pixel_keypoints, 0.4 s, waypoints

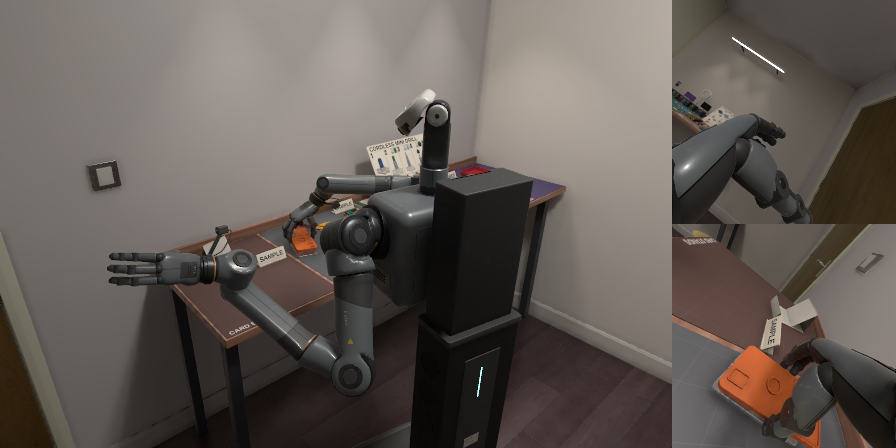R -129 47 1705, -7 88 47, -93 11 -34, 72, tips 16 2 123, 28 91 125, 6 91 124, -14 43 56. L -427 77 979, -99 -4 16, 16 0 99, 96, tips 17 13 122, 29 -106 123, 6 -107 125, -18 -107 121. Base. Camera 793, -1 -91 -41

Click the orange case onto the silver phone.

R463482509475523503455529508t501513501i500495500m500494499r500500500 L351557500 B500500500
